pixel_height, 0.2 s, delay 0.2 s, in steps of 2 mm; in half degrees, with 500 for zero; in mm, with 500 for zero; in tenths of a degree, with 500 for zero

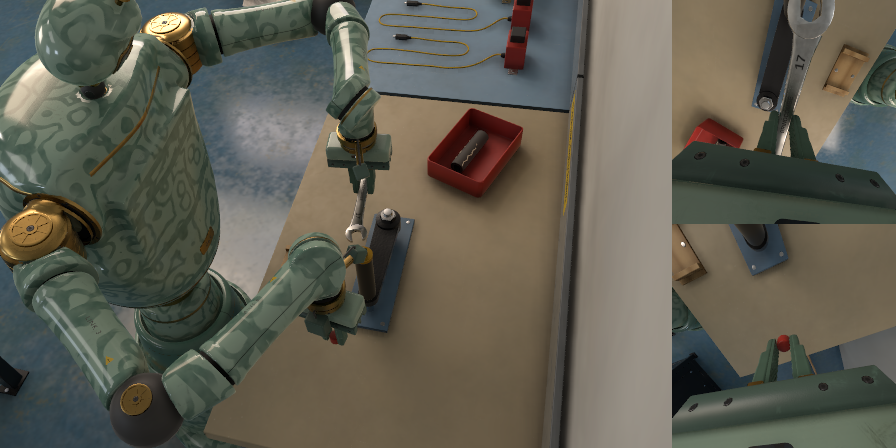R -104 957 519, 2 100 1, 91 -1 -41, 17. L -46 931 816, 1 100 1, -98 1 17, 17. Base. Camera 1955, -8 78 61, 99 11 0

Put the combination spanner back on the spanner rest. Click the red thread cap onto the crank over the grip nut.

R345277529500500501483 L325187502500503501483 B500500500
